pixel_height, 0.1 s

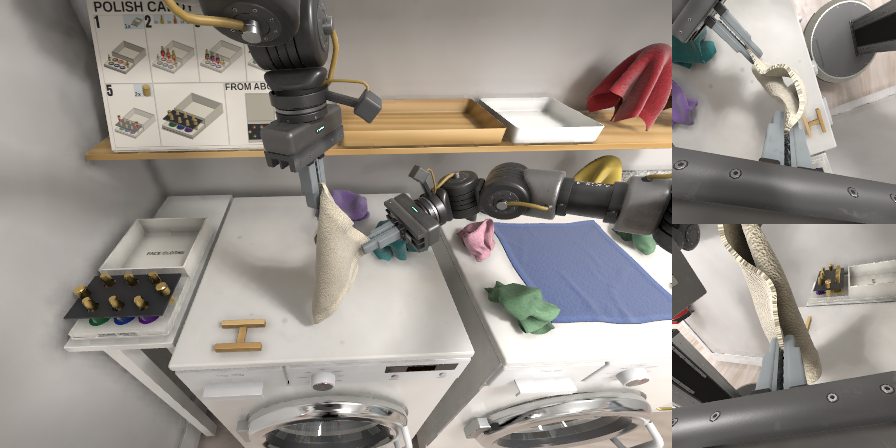R 56 370 364, -88 26 -39, -40 3 92, 3. L -30 248 342, 9 99 -6, -53 0 -85, 3. Base. Head -3 41. Camera 557, 0 66 75, 100 0 0

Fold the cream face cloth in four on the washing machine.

R371238200503505488497 L313199304500490499498 E500500
